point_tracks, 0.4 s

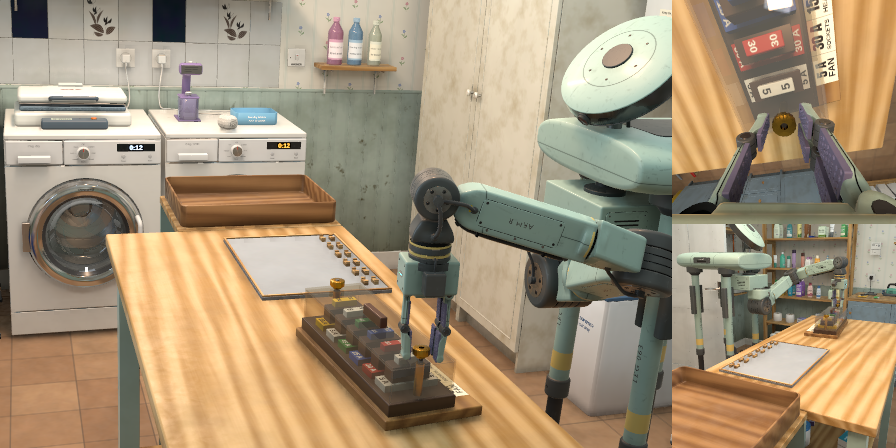R 133 191 1437, -5 96 28, 99 1 16, 35. Base. Camera 708, 6 -96 -28
0: (426.9, 272.8, 1.403)
1: (403.3, 345.7, 1.433)
2: (437.8, 345.2, 1.442)
base: (0.000, 0.000, 0.000)

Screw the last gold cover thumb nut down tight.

0: (426.8, 273.1, 1.402)
1: (412.5, 351.6, 1.414)
2: (428.2, 339.9, 1.460)
